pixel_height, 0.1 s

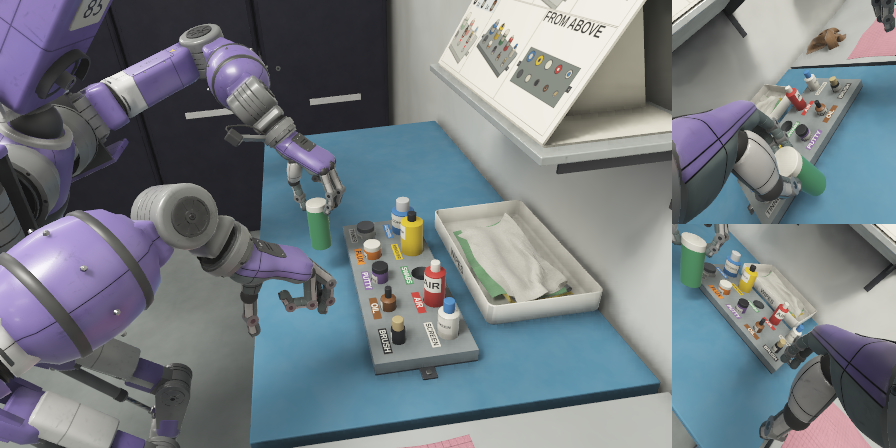R -100 434 486, 0 100 -1, 90 0 44, 80, tips 15 -1 124, 24 94 125, 6 94 125, -10 41 66. L -70 439 790, 5 100 -2, -92 5 39, 33, tips 16 -20 124, 24 -69 125, 6 -68 125, -10 -43 56. Base. Camera 597, -4 52 85, 100 8 0

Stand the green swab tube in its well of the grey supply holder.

R287313163500500500499t500500500i500500500m500500500r500500500 L329205162500500500485t501486497i499508498m500506498r500500500
